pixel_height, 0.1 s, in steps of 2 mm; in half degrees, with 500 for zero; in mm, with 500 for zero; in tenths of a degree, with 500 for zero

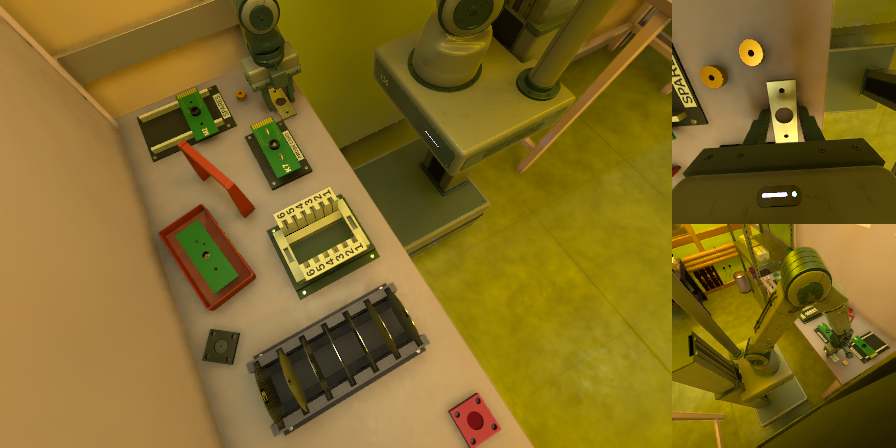R -151 578 547, 0 100 1, 88 0 48, 43. Base. Camera 1440, -3 93 37, 100 4 0

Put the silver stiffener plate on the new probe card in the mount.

R279099431500500500482
